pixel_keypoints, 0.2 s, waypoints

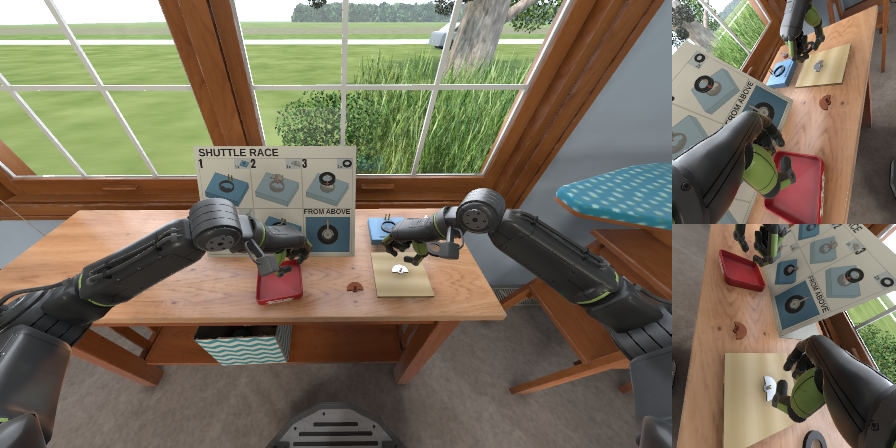R 163 88 566, 0 74 68, -82 -39 42, 6, tips 18 32 106, 18 63 108, 7 43 74, -10 40 66, -22 39 60. L -98 100 521, 1 73 68, -69 49 -53, 7, tips 18 -31 107, 18 -63 108, 6 -44 74, -10 -40 66, -21 -39 60. Base. Camera 507, 0 -74 -68

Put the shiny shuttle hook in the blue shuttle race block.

R577501519572557513559548519t500500500i500500500m500500500r500500500l501500499 L449508500452569497463557504t500500500i500500500m500500500r500500500l500500500 B500500500
